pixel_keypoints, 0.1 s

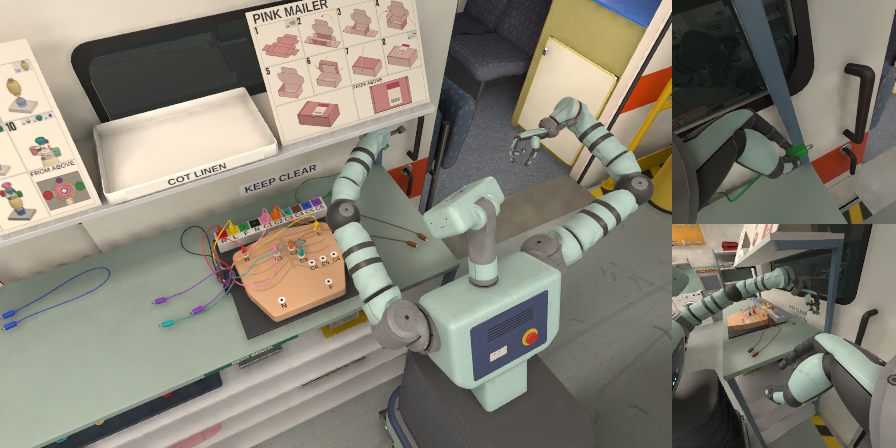R 554 -190 1323, -27 96 3, -93 -27 25, 16, tips 13 19 104, 13 59 105, 5 37 62. L 154 -264 1472, 42 39 82, 43 71 -56, 3, tips 13 -26 104, 13 -47 105, 6 -37 53. Base. Camera 1096, -2 -65 -76

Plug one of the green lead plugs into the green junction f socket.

R693347500690408499675403501t500500500i500501500m500500500 L528349486535383495533379491t501488497i502512495m500500500 B500500500
